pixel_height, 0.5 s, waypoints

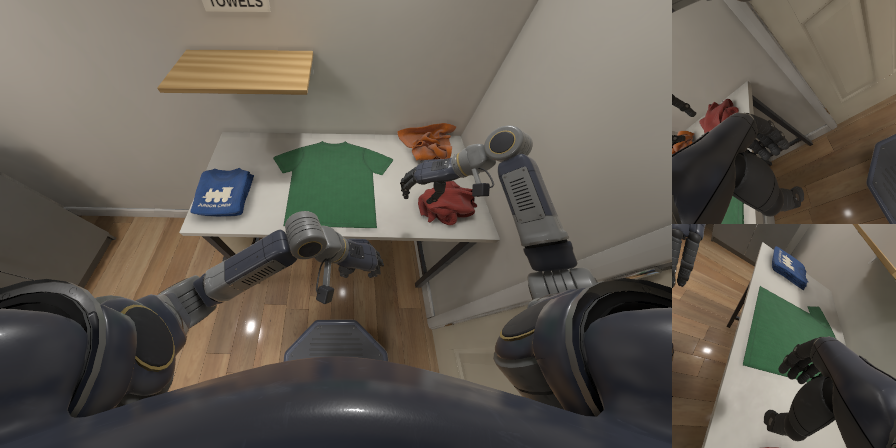R 238 520 393, 0 100 0, -94 0 35, 50, tips 15 15 124, 21 79 125, 4 79 125, -12 80 122, -27 82 109. L 58 571 183, 0 100 0, -100 0 -9, 50, tips 15 -14 124, 21 -79 125, 4 -79 125, -12 -80 122, -27 -82 109. Base. Head 0 60. Camera 695, 0 86 50, 100 0 0

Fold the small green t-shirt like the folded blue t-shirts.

R417195173499500500501t499500500i500500501m500500500r500500500 L357271122500499500499t500500499i500499500m500500500r500500500 B609508502 E500499
